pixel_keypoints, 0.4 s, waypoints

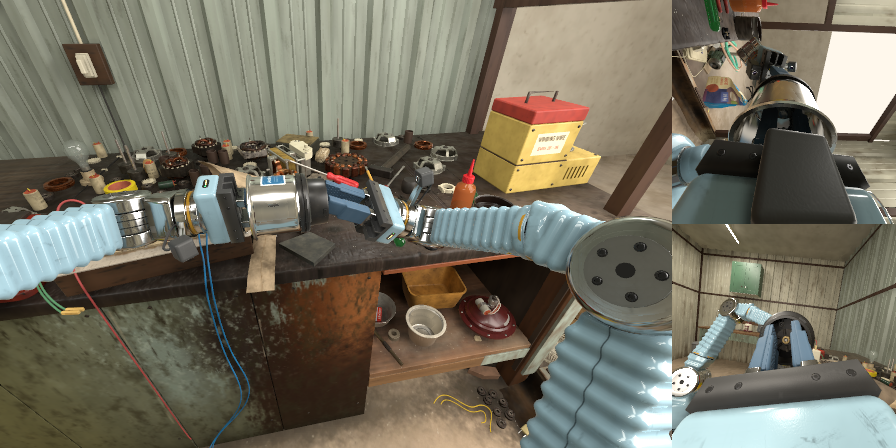R -10 -41 444, -84 -21 -51, -17 -78 60, 22. L -71 -31 441, 98 -11 15, 3 -73 -69, 20. Camera 416, 0 -82 -57

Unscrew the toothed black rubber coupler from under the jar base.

R542486492483474494479447488 L383479501465455508466478493
